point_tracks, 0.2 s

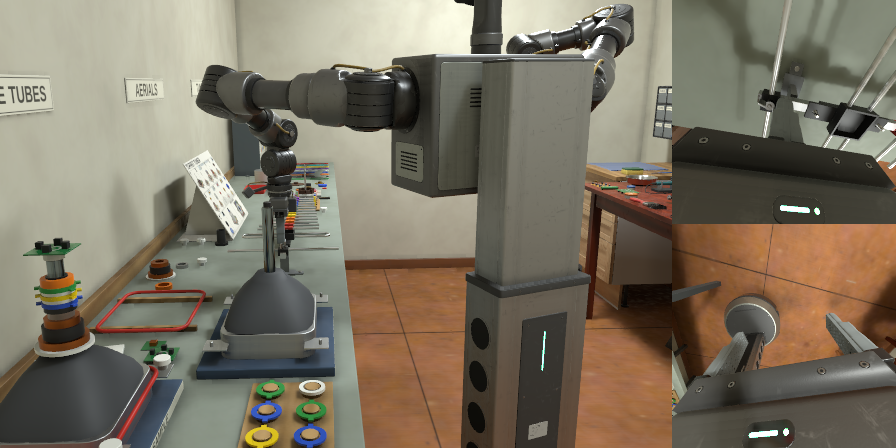R 519 -207 1732, 2 97 23, 88 -13 45, 110. L -150 41 1631, 1 98 22, -2 -22 98, 0. Base. Camera 516, -2 -97 -23
0: (516.1, 109.4, 1.704)
1: (497.0, 153.1, 1.703)
2: (530.6, 149.9, 1.761)
10: (278.6, 194.5, 1.604)
11: (280.2, 237.0, 1.640)
12: (279.7, 238.8, 1.621)
base: (0.000, 0.000, 0.000)

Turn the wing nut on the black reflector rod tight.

0: (516.4, 109.2, 1.703)
1: (497.2, 152.9, 1.702)
2: (530.8, 149.7, 1.760)
10: (286.0, 194.3, 1.601)
11: (287.5, 236.8, 1.638)
12: (287.1, 238.6, 1.618)
